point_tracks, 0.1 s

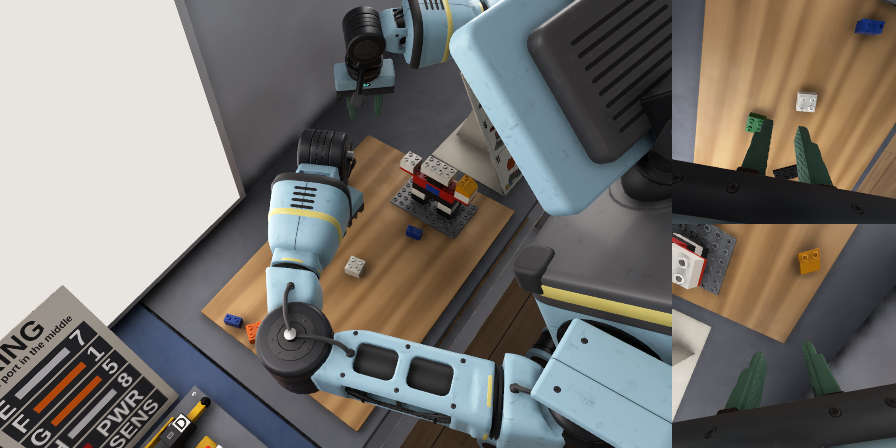R 59 -234 1179, 5 45 89, -100 9 1, 41. L -6 8 1051, 6 56 83, 83 44 -36, 26. Base. Camera 1741, -6 -55 -83
0: (363.1, 69.0, 1.072)
1: (378.3, 108.0, 1.179)
2: (349.0, 110.6, 1.179)
10: (327.2, 187.2, 0.952)
11: (342.3, 232.6, 1.043)
12: (321.8, 221.7, 1.059)
base: (0.000, 0.000, 0.000)

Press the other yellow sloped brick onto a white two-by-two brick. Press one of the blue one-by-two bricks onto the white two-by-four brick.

0: (351.6, 98.6, 1.075)
1: (366.8, 131.6, 1.185)
2: (337.7, 134.0, 1.186)
10: (313.3, 198.7, 0.953)
11: (328.3, 244.4, 1.043)
12: (310.5, 230.7, 1.062)
